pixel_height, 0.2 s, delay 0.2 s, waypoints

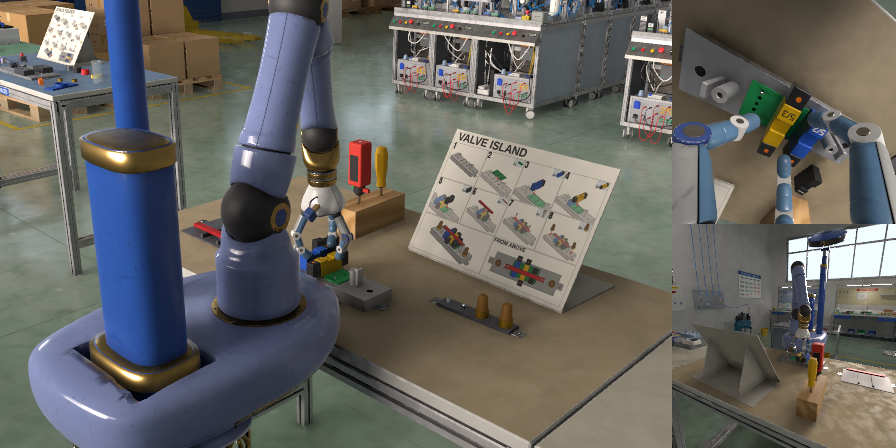R -19 641 1519, 5 100 2, -70 1 72, 60, tips 0 -38 142, 34 19 146, -32 19 141. Base. Camera 716, 0 36 93, 100 0 0

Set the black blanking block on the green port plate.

R325234104500535502497t500500498i501501498m500500497 B500500500
